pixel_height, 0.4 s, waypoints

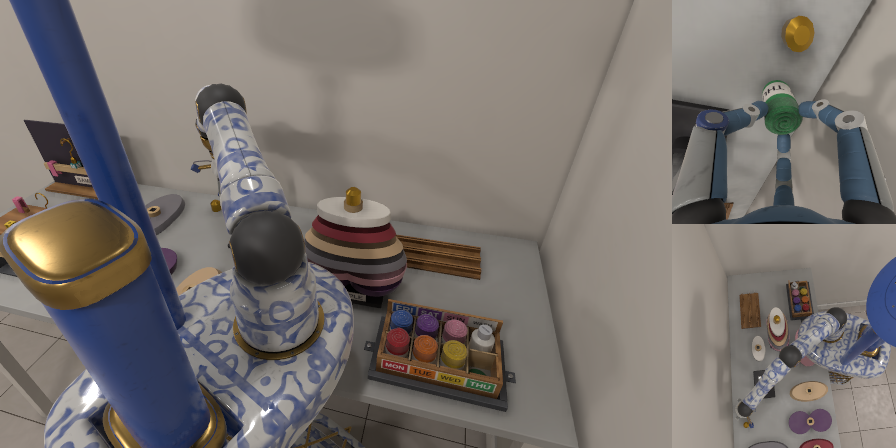R -331 662 1073, 8 98 19, 41 -21 89, 42, tips 0 -29 146, 24 14 147, -26 15 146. Base. Camera 740, -1 60 80, 100 2 0

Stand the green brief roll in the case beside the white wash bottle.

R234186098500500500484t500514494i482490491m519490492 B500500500
